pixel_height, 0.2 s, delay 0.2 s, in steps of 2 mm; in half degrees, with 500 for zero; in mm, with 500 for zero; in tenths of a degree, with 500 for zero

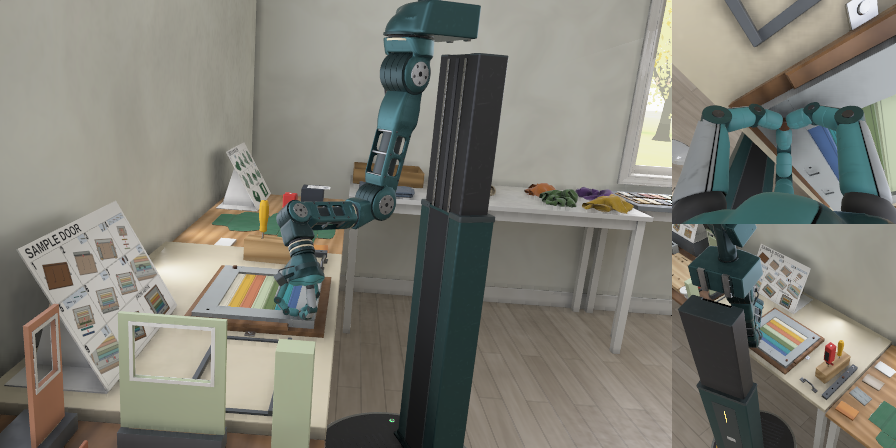R -48 551 1280, 0 100 -1, -47 0 88, 6, tips 0 -11 134, 10 6 134, -10 6 133. Base. Camera 1379, 2 24 97, 100 -7 0

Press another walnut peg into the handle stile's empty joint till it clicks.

R300320410501500500494t500515489i480489483m519489483 B500500500
